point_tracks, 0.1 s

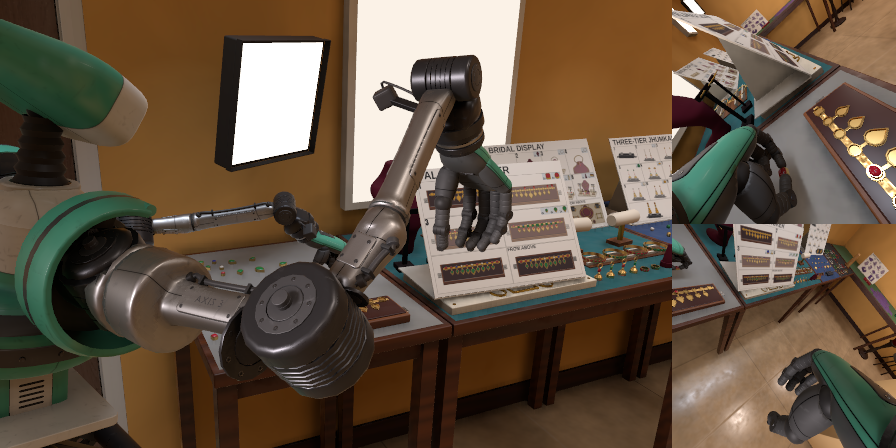R 158 20 792, -15 97 18, 69 -3 72, 36, tips 15 21 124, 21 72 125, 4 72 125, -12 73 122, -27 75 109. L -1 136 1387, 5 94 33, -92 17 -36, 2, tips 18 -34 106, 18 -58 108, 7 -44 63, -10 -41 57, -22 -41 51. Base. Camera 600, 2 -95 -31
0: (470.7, 148.4, 0.771)
1: (441.7, 239.4, 0.772)
2: (465.2, 237.5, 0.812)
3: (0.015, 0.021, 0.124)
4: (0.021, 0.072, 0.125)
5: (0.004, 0.072, 0.125)
6: (-0.012, 0.073, 0.122)
7: (-0.027, 0.075, 0.109)
10: (332.2, 233.0, 1.347)
11: (330.3, 282.4, 1.383)
12: (339.1, 280.4, 1.391)
13: (0.018, -0.034, 0.106)
14: (0.018, -0.058, 0.108)
15: (0.007, -0.044, 0.063)
16: (-0.010, -0.041, 0.057)
17: (-0.022, -0.041, 0.051)
base: (0.000, 0.000, 0.000)

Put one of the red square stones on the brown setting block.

0: (470.8, 148.5, 0.771)
1: (441.8, 239.5, 0.772)
2: (465.2, 237.6, 0.812)
3: (0.015, 0.020, 0.124)
4: (0.021, 0.073, 0.125)
10: (356.0, 237.6, 1.320)
11: (354.1, 287.6, 1.357)
12: (362.0, 285.7, 1.364)
13: (0.018, -0.037, 0.104)
14: (0.019, -0.053, 0.106)
15: (0.007, -0.045, 0.063)
16: (-0.010, -0.042, 0.056)
17: (-0.022, -0.042, 0.050)
